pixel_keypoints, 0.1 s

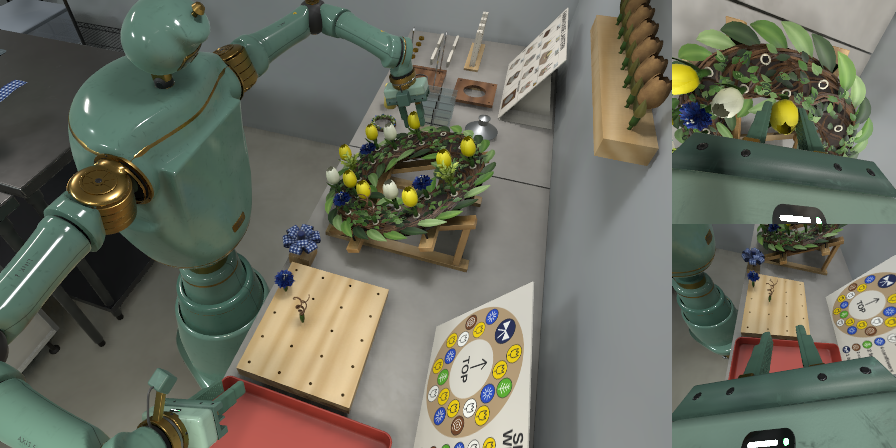R -176 267 726, 41 -16 90, 89 -12 -43, 34. L 222 -289 1277, 33 70 63, 88 0 -47, 33. Base. Camera 971, -1 -67 -75

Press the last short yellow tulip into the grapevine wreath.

R337809500 L568294504585349505570351502 B500500500
